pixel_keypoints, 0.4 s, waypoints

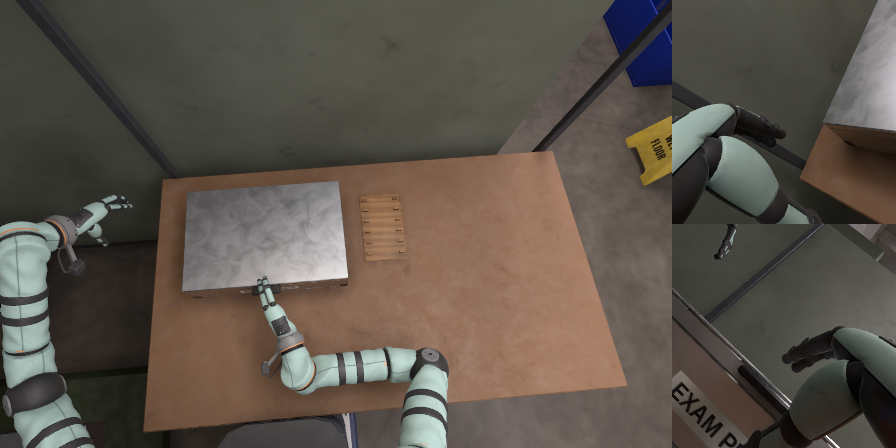R -167 175 948, -31 -50 81, -23 -79 -57, 81, tips 13 -7 104, 18 86 105, 3 87 105. L -495 -1 868, 5 22 97, -42 89 -18, 81, tips 12 10 103, 18 -87 105, 3 -89 106. Base. Camera 1891, 0 -35 -94

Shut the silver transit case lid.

R442673480439642484425600487t500497499i500503499m500502500 L244477500t500501500i500498499m500499500 B500501500
